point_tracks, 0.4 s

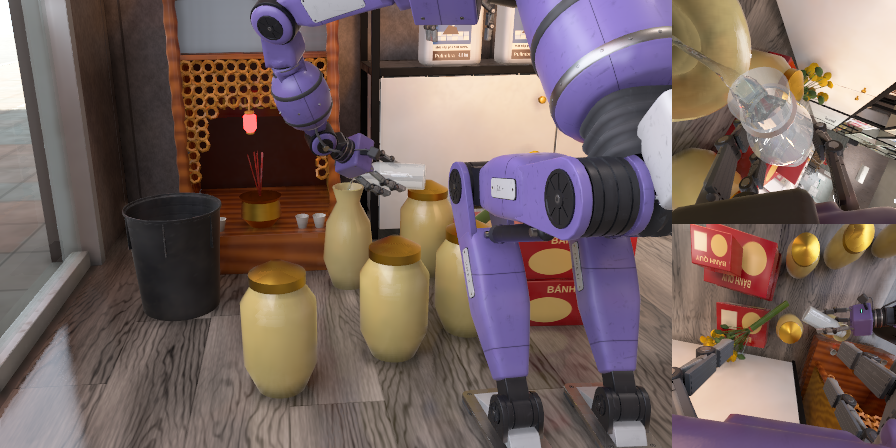R 307 -454 1598, 1 95 32, -100 4 -8, 128. L 147 -125 1686, 74 33 59, 13 -93 35, 63. Camera 740, -1 -95 -32
0: (461.1, -11.5, 1.559)
1: (487.7, 39.5, 1.604)
2: (429.3, 40.5, 1.592)
10: (358.1, 157.6, 1.615)
11: (392.6, 161.3, 1.700)
12: (389.4, 189.8, 1.671)

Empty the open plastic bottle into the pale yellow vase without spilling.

0: (461.2, -11.6, 1.559)
1: (487.8, 39.4, 1.604)
2: (429.3, 40.4, 1.592)
10: (354.7, 158.0, 1.618)
11: (390.5, 159.7, 1.697)
12: (390.2, 185.0, 1.670)
